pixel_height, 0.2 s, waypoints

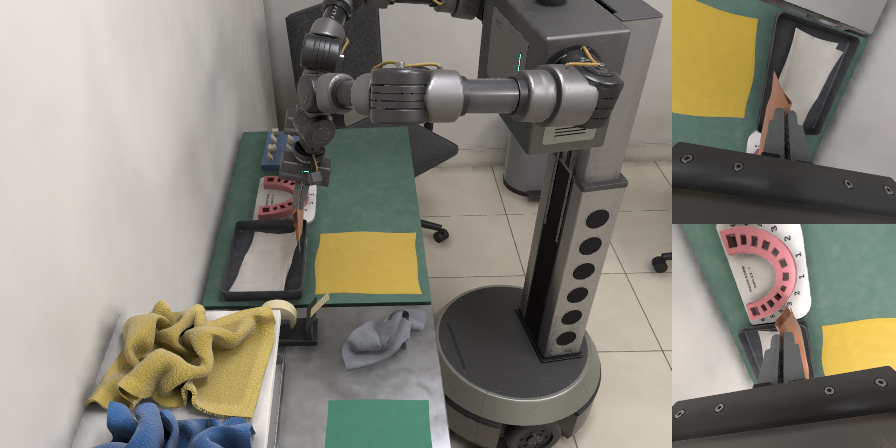R -128 900 1389, -23 97 1, 97 23 -1, 2. L -128 899 1197, -24 97 1, -97 -24 1, 2. Base. Camera 1096, -3 63 78, 100 5 0

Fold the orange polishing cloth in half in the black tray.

R290162195500500508498 L285208196500500507498 B500500500
